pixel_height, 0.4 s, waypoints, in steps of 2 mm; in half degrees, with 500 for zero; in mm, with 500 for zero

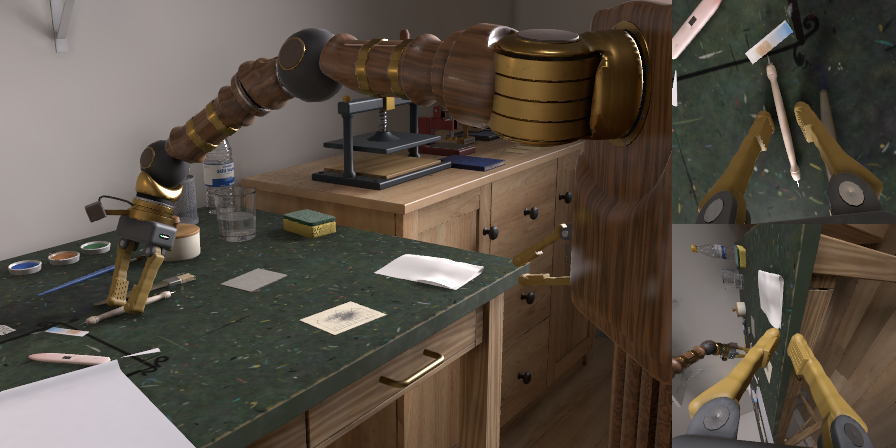R 273 373 1077, -73 43 53, 24 89 -39, 12. L -320 398 1058, -28 90 -32, -76 0 65, 28. Camera 1176, -1 26 96, 100 3 0

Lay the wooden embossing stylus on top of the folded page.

R525268401 L126302387500500500490
